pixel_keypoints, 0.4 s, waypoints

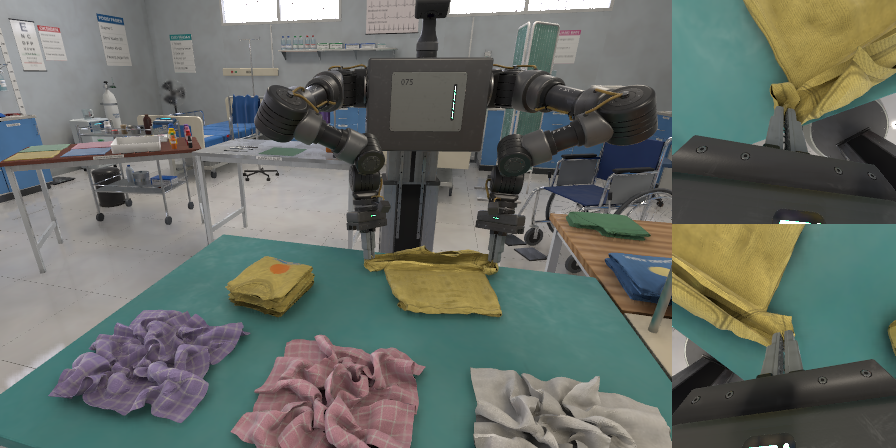R 90 83 1021, 7 99 10, -74 12 -66, 4. L 424 90 1003, -10 99 11, -63 -15 76, 4. Base. Camera 1277, 0 -93 -37

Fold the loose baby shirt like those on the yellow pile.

R529486507536549506528552501 L662489506650554506662557500 B500500500
